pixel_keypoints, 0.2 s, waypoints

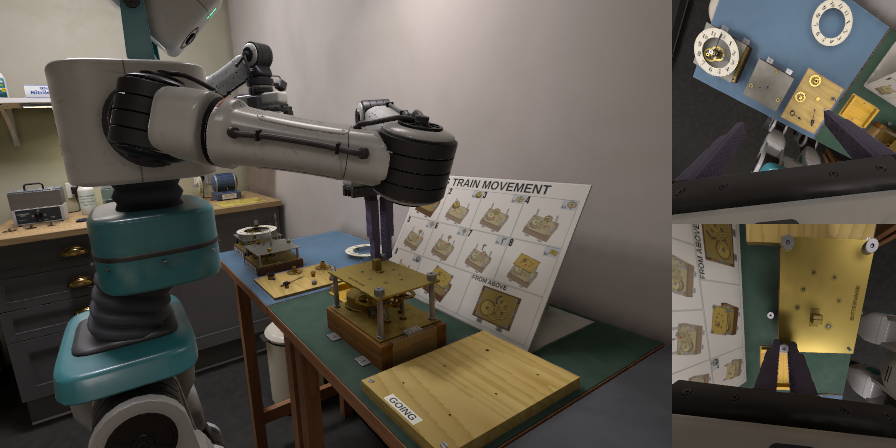R 89 56 771, 7 98 21, -92 14 -36, 14. L -182 -173 1042, 7 97 21, 91 3 -40, 128. Base. Camera 357, -7 -98 -21

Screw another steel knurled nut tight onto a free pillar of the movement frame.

R541451500548540496539542503 L427333500 B500500500
